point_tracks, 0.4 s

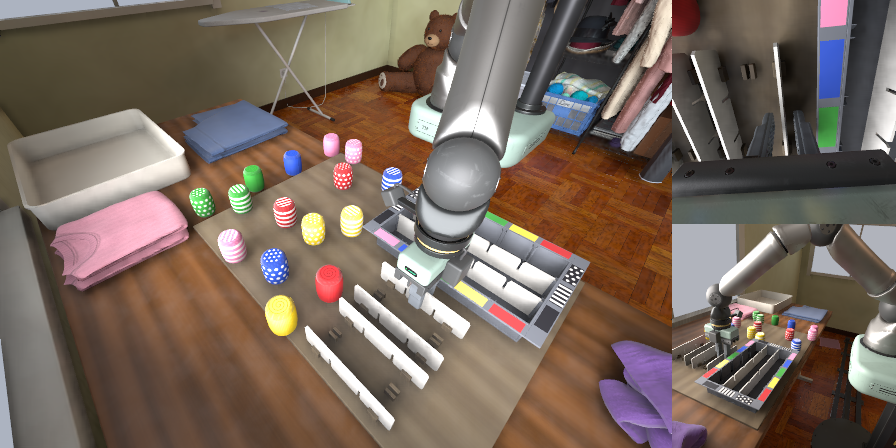R 136 110 475, 1 73 68, 73 -47 49, 22. Camera 450, -1 -73 -69
0: (437.7, 240.3, 0.393)
1: (412.9, 300.7, 0.465)
2: (428.6, 285.1, 0.486)

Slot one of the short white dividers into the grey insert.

0: (437.4, 239.8, 0.393)
1: (416.9, 296.1, 0.470)
2: (424.4, 288.7, 0.480)
